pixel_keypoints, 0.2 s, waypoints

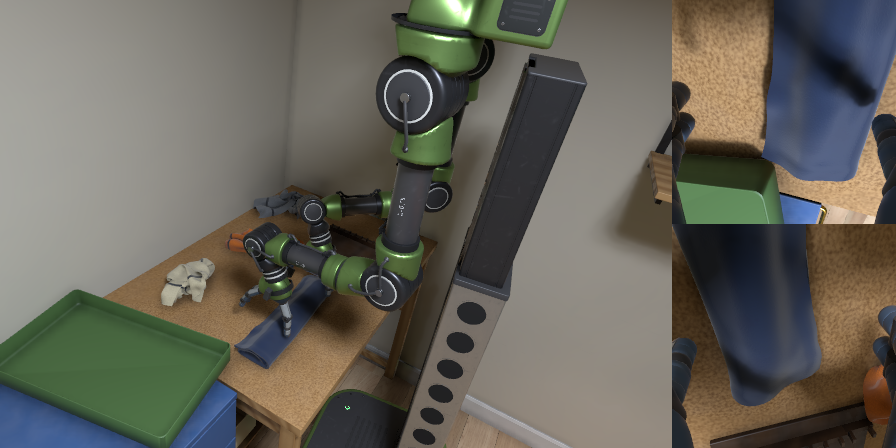R -82 165 1353, -32 75 58, -81 -53 24, 126, tips 0 -73 146, 12 72 147, -12 72 147. L -187 245 1199, -31 74 59, 81 53 -24, 126, tips 0 74 146, 12 -72 147, -12 -72 147. Base. Camera 939, 13 -84 -52

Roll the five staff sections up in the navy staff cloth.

R483538499492601499453561499t500500500i500500500m500501500 L441593500452661499410613500t500500500i500500500m500500500 B500500500
